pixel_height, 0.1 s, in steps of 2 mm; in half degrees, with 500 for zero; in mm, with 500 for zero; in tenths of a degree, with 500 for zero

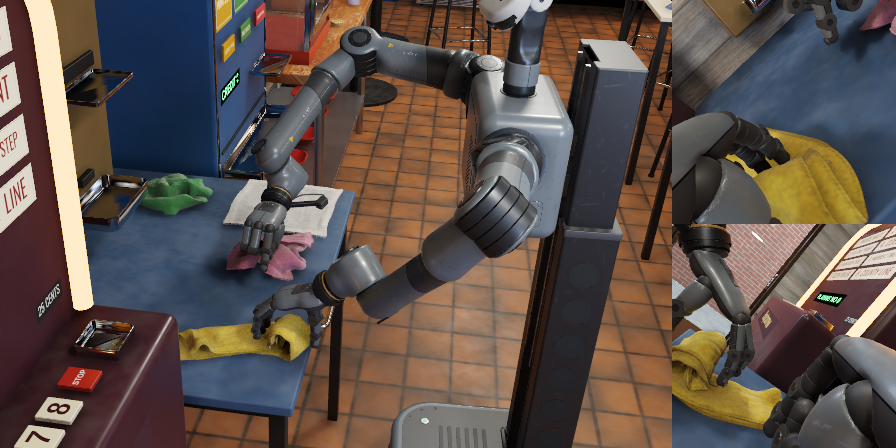R -121 866 1391, -17 85 -50, -25 -53 -81, 0, tips 24 44 81, 24 47 124, 6 44 75, -13 40 67. L -57 916 1236, -14 99 3, 95 14 -29, 85, tips 17 4 124, 28 -97 124, 6 -97 124, -17 -98 121. Base. Camera 1705, 2 48 88, 100 -3 0

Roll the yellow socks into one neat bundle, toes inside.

R260264420t500500500i500500500m500500500r500500500 L289335391500500500499t500500500i500501500m500500500r500500500 B500500500
